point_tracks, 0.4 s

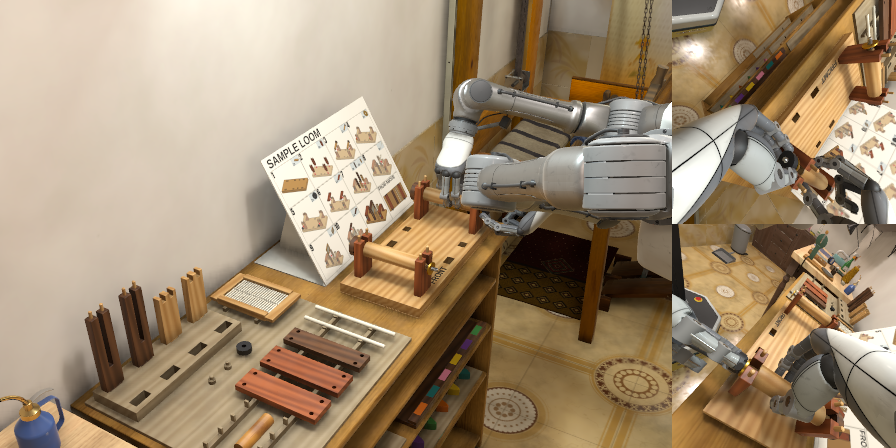R 278 -59 1724, 7 82 57, -52 51 -68, 26, tips 15 26 134, 26 68 135, 7 68 135, -11 47 60. L 348 -35 1696, -85 -24 46, 20 -97 -14, 20, tips 15 -32 134, 26 -69 136, 6 -67 135, -11 -47 60. Base. Camera 1678, -2 -86 -51
0: (456.6, 151.9, 1.656)
1: (459.7, 192.6, 1.739)
2: (451.5, 202.3, 1.708)
3: (0.015, 0.026, 0.134)
4: (0.026, 0.068, 0.135)
5: (0.007, 0.068, 0.135)
6: (-0.011, 0.047, 0.060)
10: (540.4, 220.4, 1.640)
11: (490.5, 199.1, 1.693)
12: (486.6, 216.3, 1.699)
13: (0.015, -0.032, 0.134)
14: (0.026, -0.069, 0.136)
15: (0.006, -0.067, 0.135)
16: (-0.011, -0.047, 0.060)
base: (0.000, 0.000, 0.000)

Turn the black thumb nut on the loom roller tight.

0: (456.8, 152.3, 1.657)
1: (458.5, 194.5, 1.736)
2: (453.0, 201.1, 1.714)
3: (0.009, 0.047, 0.128)
4: (0.024, 0.055, 0.130)
5: (0.006, 0.060, 0.132)
6: (-0.012, 0.047, 0.060)
10: (540.6, 219.8, 1.640)
11: (490.5, 198.7, 1.691)
12: (486.9, 216.0, 1.700)
13: (0.015, -0.031, 0.134)
14: (0.026, -0.070, 0.136)
15: (0.006, -0.068, 0.136)
